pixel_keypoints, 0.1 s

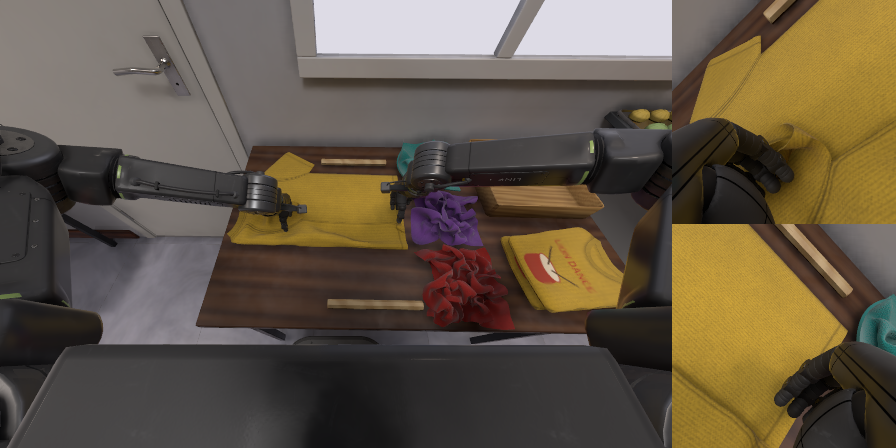R 160 -31 591, 1 76 65, -1 -65 76, 42, tips 12 12 105, 17 67 106, 3 67 105, -11 67 102, -23 69 92. L -136 -10 621, 0 67 75, 2 75 -67, 42, tips 13 -12 105, 18 -67 106, 3 -67 105, -10 -67 102, -23 -69 92. Base. Head 0 58. Camera 1310, 0 -53 -85

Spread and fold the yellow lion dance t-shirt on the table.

R568419500562493495557470505t500500500i500500500m500500500r500500500l500500500 L440434518447499511451472519t500500500m500499500l500500500 B500500500 E500500
